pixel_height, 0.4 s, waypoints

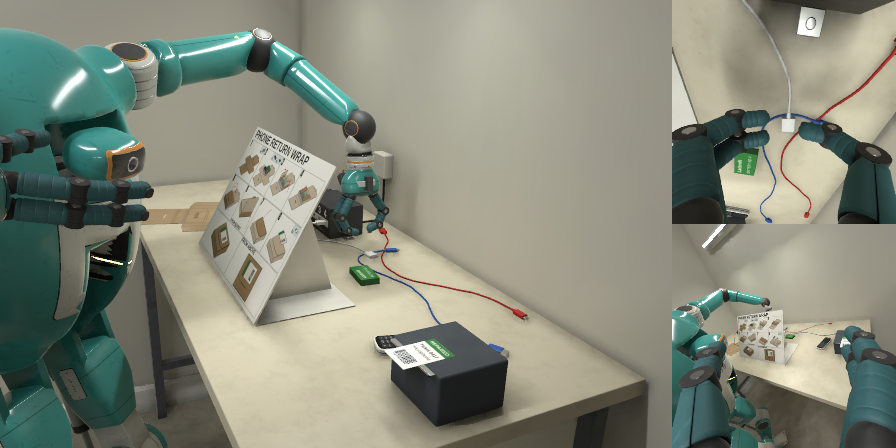R -236 136 548, 54 9 84, 80 27 -54, 126, tips 0 -75 146, 12 74 147, -12 74 147. L 63 452 1257, 4 99 -12, 87 2 48, 28, tips 0 23 130, 12 -22 131, -12 -22 130. Base. Camera 497, 0 32 95, 100 -1 0

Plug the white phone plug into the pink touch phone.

R081168361 L365237037500508499501i500500500m500500500 B500500500
